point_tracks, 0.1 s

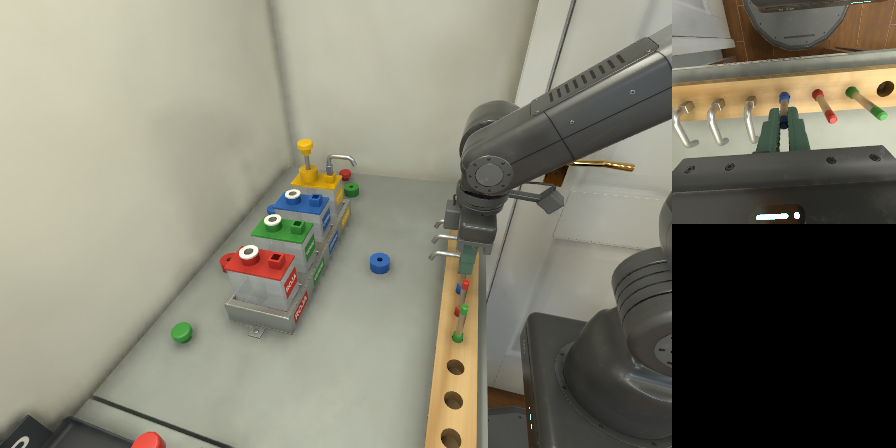R 217 65 581, 7 79 61, -31 60 -74, 9. Base. Camera 516, -7 -79 -61
0: (478.2, 203.0, 0.507)
1: (465.5, 256.5, 0.591)
2: (464.9, 268.3, 0.570)
base: (0.000, 0.000, 0.000)

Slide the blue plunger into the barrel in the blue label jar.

0: (482.4, 182.9, 0.487)
1: (468.5, 242.9, 0.568)
2: (468.2, 251.0, 0.553)
